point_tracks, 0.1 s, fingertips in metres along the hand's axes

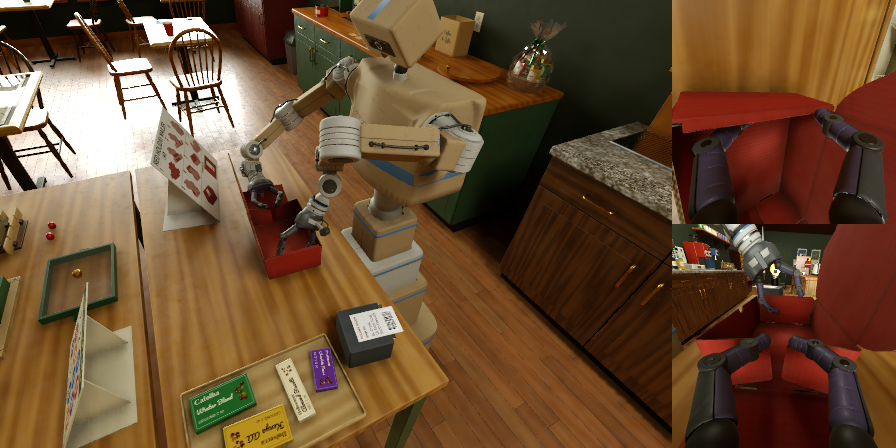R -224 -63 1192, 43 63 -65, -90 26 -34, 19, tips 0 -23 144, 0 13 142. L -132 85 1036, -49 83 25, -65 -16 -74, 67, tips 0 43 146, 0 -40 147. Base. Camera 825, 2 -75 -66
0: (259.1, 184.8, 1.269)
1: (274.7, 203.2, 1.198)
2: (263.7, 206.0, 1.185)
3 thumb: (0.000, -0.023, 0.144)
4 index: (0.000, 0.013, 0.142)
10: (309.5, 217.9, 1.006)
11: (279.1, 250.3, 1.004)
12: (300.9, 253.2, 1.069)
13 thumb: (0.000, 0.043, 0.146)
14 index: (0.000, -0.040, 0.147)
base: (0.000, 0.000, 0.000)

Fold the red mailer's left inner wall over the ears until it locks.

0: (259.2, 185.6, 1.273)
1: (278.1, 203.5, 1.208)
2: (260.2, 208.1, 1.186)
3 thumb: (0.000, -0.030, 0.145)
4 index: (0.000, 0.030, 0.146)
10: (310.2, 219.1, 1.006)
11: (280.1, 251.3, 1.006)
12: (301.3, 254.4, 1.066)
13 thumb: (0.000, 0.038, 0.146)
